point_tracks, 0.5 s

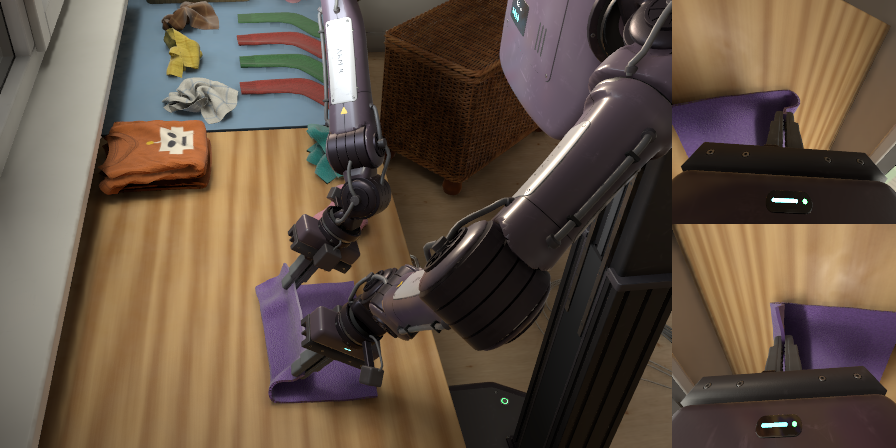R -76 99 1270, -59 69 42, 79 39 47, 3. L -51 218 1131, -62 56 55, -79 -39 -48, 3. Base. Camera 1717, 3 -76 -65
0: (332.0, 233.0, 1.220)
1: (284.8, 278.9, 1.265)
2: (295.9, 283.7, 1.275)
10: (350.7, 329.2, 1.064)
11: (294.8, 365.3, 1.125)
12: (307.0, 369.8, 1.136)
base: (0.000, 0.000, 0.000)

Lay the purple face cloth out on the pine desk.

0: (347.2, 247.7, 1.245)
1: (293.1, 287.5, 1.280)
2: (302.0, 292.8, 1.292)
10: (368.1, 343.5, 1.089)
11: (304.8, 373.8, 1.141)
12: (314.0, 378.6, 1.152)
